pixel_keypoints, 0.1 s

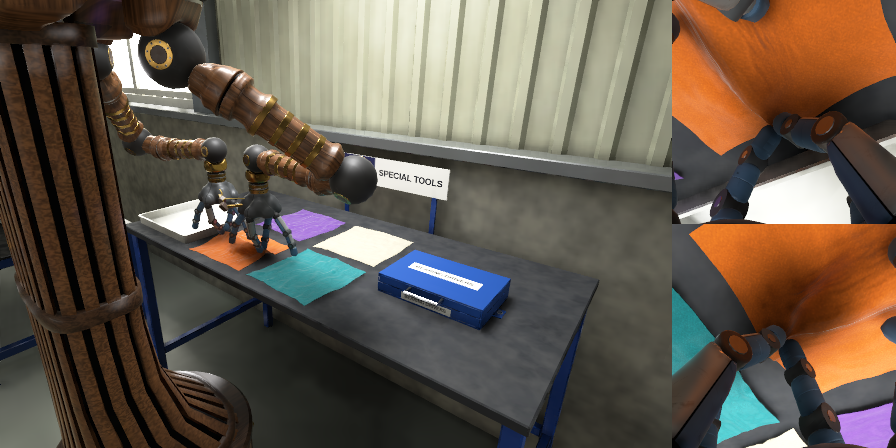R -237 69 1327, -1 93 36, 39 -32 86, 0, tips 0 -11 182, 115 0 177, 0 7 182, -116 0 177. L -399 23 1444, -1 93 36, -39 33 -86, 0, tips 0 0 176, 115 0 177, 0 -17 176, -116 0 177. Base. Camera 579, 1 -93 -36

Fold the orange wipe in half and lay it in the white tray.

R424473497423528494428523500t500533477i500500500m500456467r500500500 L383454497384505497388502497t500480485i500500500m500530479r499500499 B500500500
